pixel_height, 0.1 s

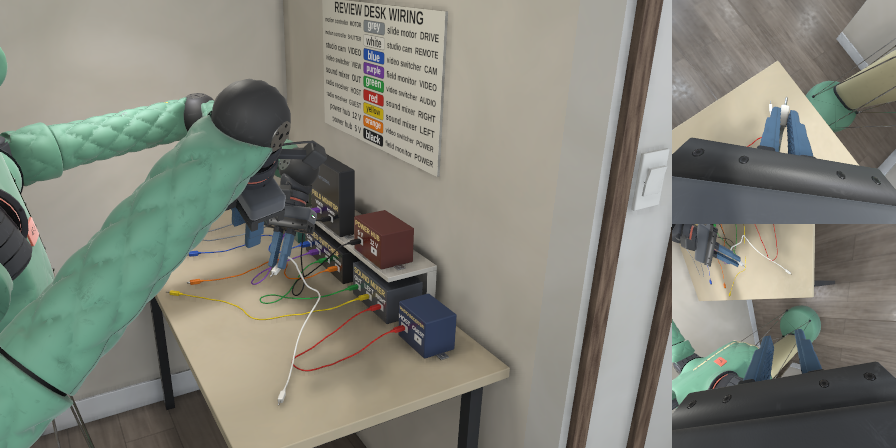R -129 344 811, -15 85 50, 51 50 -70, 30. L -130 588 1199, -22 82 -53, -93 0 38, 11. Base. Camera 890, -1 39 92, 100 1 0

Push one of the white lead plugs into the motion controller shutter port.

R245227546 L271232358504486499494 B500500500
